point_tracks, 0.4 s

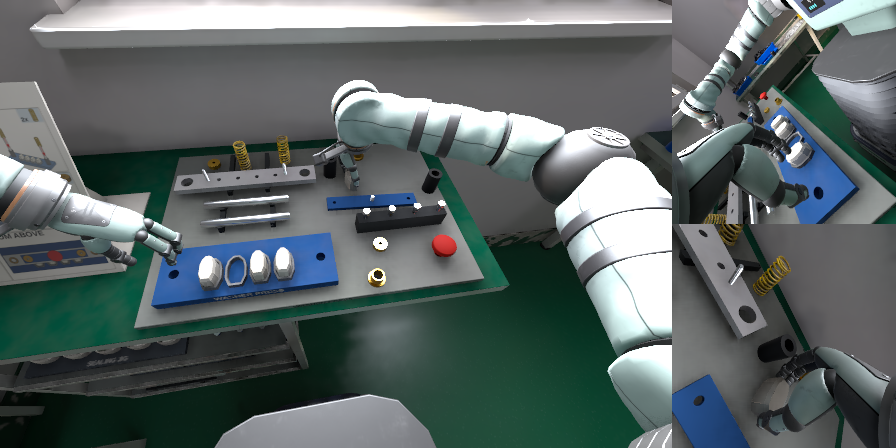R 34 -112 588, 21 65 73, -26 -69 68, 42, tips 13 8 105, 20 63 105, 5 63 105. L -262 47 370, -4 58 82, -99 11 -12, 41, tips 13 -12 105, 20 -67 106, 5 -66 106. Base. Head -9 41. Camera 455, 4 -57 -82
0: (339.9, 123.2, 0.500)
1: (354.7, 180.8, 0.567)
2: (346.4, 165.4, 0.609)
3: (0.013, 0.008, 0.105)
4: (0.020, 0.063, 0.105)
5: (0.005, 0.063, 0.105)
10: (86.6, 202.0, 0.272)
11: (125.6, 259.6, 0.366)
12: (172.3, 253.9, 0.374)
13: (0.013, -0.012, 0.105)
14: (0.020, -0.067, 0.106)
15: (0.005, -0.066, 0.106)
base: (0.000, 0.000, 0.000)
head: (-0.161, 0.715)

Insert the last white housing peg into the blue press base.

0: (339.7, 119.1, 0.492)
1: (354.2, 175.4, 0.565)
2: (347.3, 164.4, 0.595)
3: (0.014, 0.024, 0.103)
4: (0.019, 0.055, 0.104)
5: (0.005, 0.055, 0.103)
10: (86.4, 202.5, 0.272)
11: (125.4, 259.6, 0.367)
12: (172.2, 253.9, 0.375)
14: (0.020, -0.066, 0.106)
